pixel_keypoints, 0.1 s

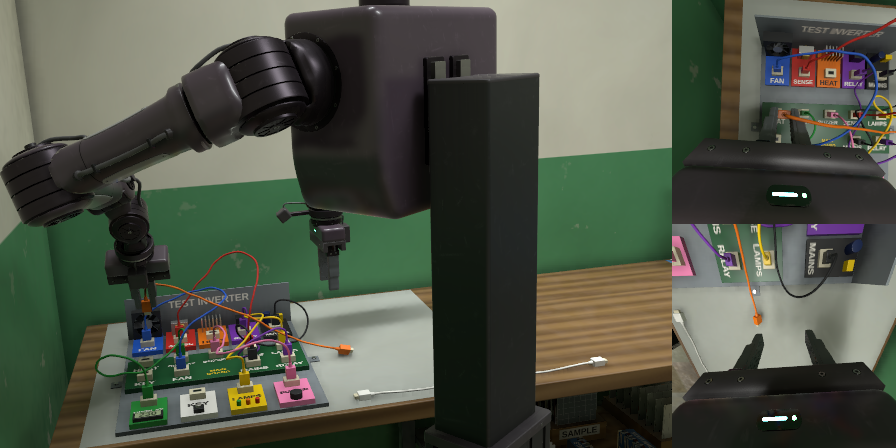R -14 114 1522, 4 97 24, -28 -22 94, 60. L -366 147 1416, -3 75 66, 98 -9 15, 17. Base. Camera 1442, -5 -97 -23

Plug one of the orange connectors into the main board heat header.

R489498500497590499487574499 L298569506311634505301636506
